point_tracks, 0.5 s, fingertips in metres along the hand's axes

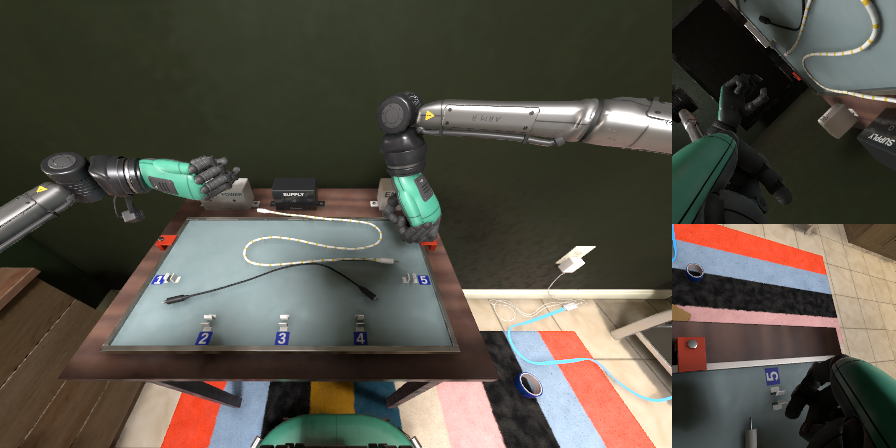R 130 15 452, -25 60 76, 71 65 -27, 14, tips 18 26 106, 17 68 107, 6 43 74, -10 40 66, -21 40 59. L -224 -118 467, 54 -57 61, -81 -54 21, 11, tips 15 -28 124, 15 -65 125, 6 -44 74, -10 -40 66, -21 -39 59. Base. Head 0 35. Camera 431, 0 -69 -72
0: (433.9, 187.8, 0.361)
1: (392.5, 224.8, 0.457)
2: (406.0, 236.0, 0.448)
3 thumb: (0.018, 0.026, 0.106)
4 index: (0.017, 0.068, 0.107)
5 middle: (0.006, 0.043, 0.074)
6 ring: (-0.010, 0.040, 0.066)
7 little: (-0.021, 0.040, 0.059)
10: (170.1, 194.8, 0.393)
11: (222.2, 162.8, 0.471)
12: (232.7, 170.1, 0.464)
13 thumb: (0.015, -0.028, 0.124)
14 index: (0.015, -0.065, 0.125)
15 middle: (0.006, -0.044, 0.074)
16 ring: (-0.010, -0.040, 0.066)
17 little: (-0.021, -0.039, 0.059)
base: (0.000, 0.000, 0.000)
head: (0.002, 0.614)

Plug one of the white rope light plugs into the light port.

0: (407.5, 205.4, 0.383)
1: (385.0, 238.4, 0.485)
2: (391.6, 251.5, 0.465)
3 thumb: (0.017, 0.027, 0.106)
5 middle: (0.006, 0.043, 0.075)
10: (191.1, 178.6, 0.453)
11: (247.0, 180.3, 0.545)
12: (248.3, 192.5, 0.540)
13 thumb: (0.014, -0.028, 0.124)
14 index: (0.014, -0.065, 0.125)
16 ring: (-0.010, -0.041, 0.066)
17 little: (-0.021, -0.039, 0.060)
